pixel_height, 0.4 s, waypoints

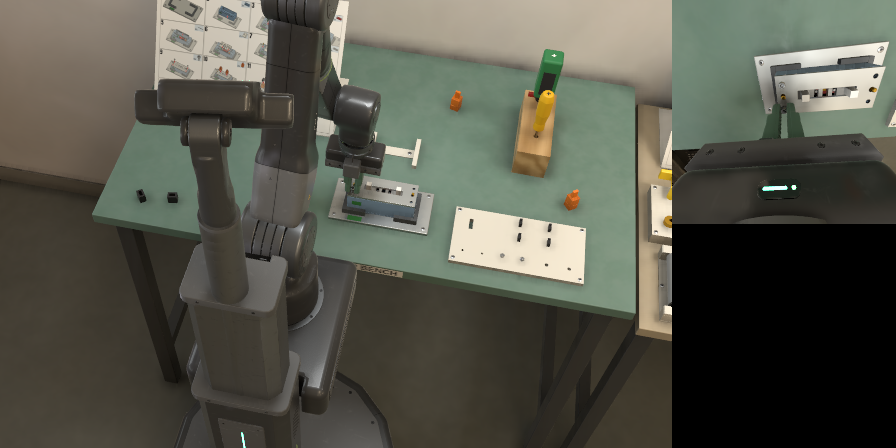R 59 1356 1104, -2 100 1, 98 2 -22, 8. Base. Camera 1432, 1 80 60, 100 -2 0

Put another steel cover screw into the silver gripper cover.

R352185074500500500492 B500500500
